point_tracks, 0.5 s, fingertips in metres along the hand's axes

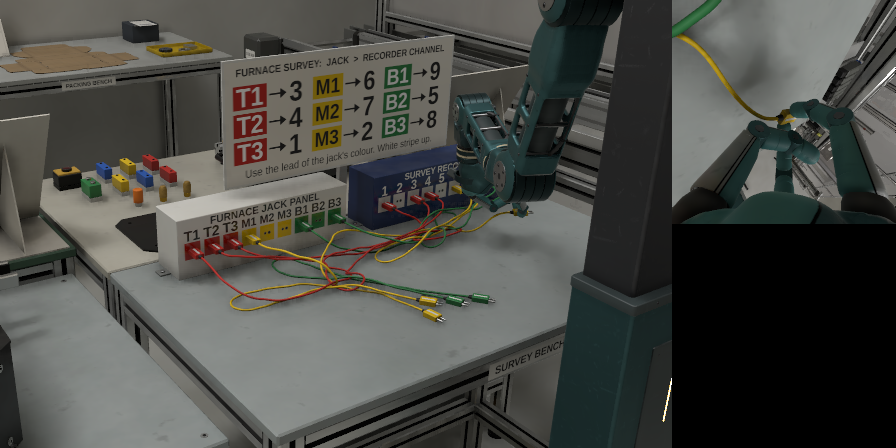R 368 -25 1795, 67 65 36, 74 -64 -21, 25, tips 0 29 107, 15 8 150, -14 8 150. Base. Camera 730, 3 -92 -39
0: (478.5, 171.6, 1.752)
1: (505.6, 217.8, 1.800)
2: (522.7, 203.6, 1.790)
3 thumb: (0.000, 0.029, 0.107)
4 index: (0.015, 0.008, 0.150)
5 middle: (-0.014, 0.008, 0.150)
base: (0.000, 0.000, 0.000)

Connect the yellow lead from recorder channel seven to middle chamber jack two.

0: (466.8, 179.6, 1.648)
1: (471.3, 212.2, 1.750)
2: (475.3, 198.8, 1.759)
3 thumb: (0.000, 0.030, 0.107)
4 index: (0.000, 0.000, 0.142)
5 middle: (0.000, 0.000, 0.142)
